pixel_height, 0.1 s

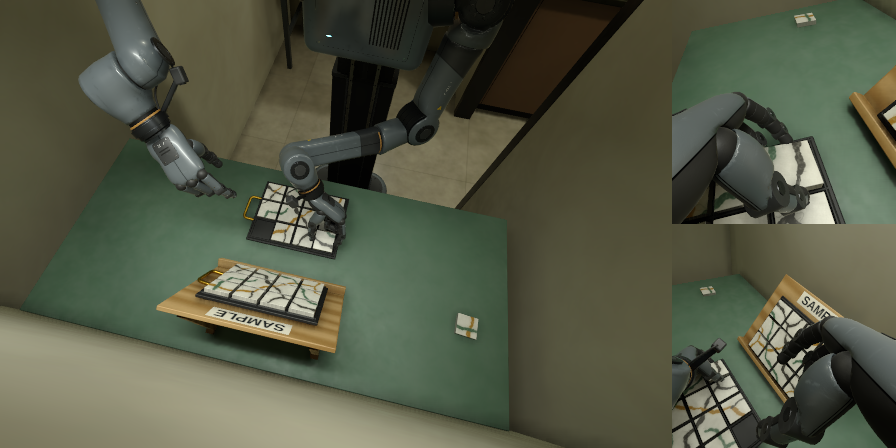R -204 547 350, 37 91 19, 36 4 -93, 42, tips 17 6 124, 27 86 125, 6 44 75, -13 40 66. L 11 790 326, -16 89 -43, -99 -13 10, 31, tips 18 -14 124, 26 -77 125, 6 -45 64, -14 -43 56. Base. Camera 825, 5 91 42, 100 -5 0

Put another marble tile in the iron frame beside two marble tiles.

R220178278500500500499t500500500i500500500m500500500r500500500 L326239034502500499499t499501500i500499500m500500500r500500500 B500500500
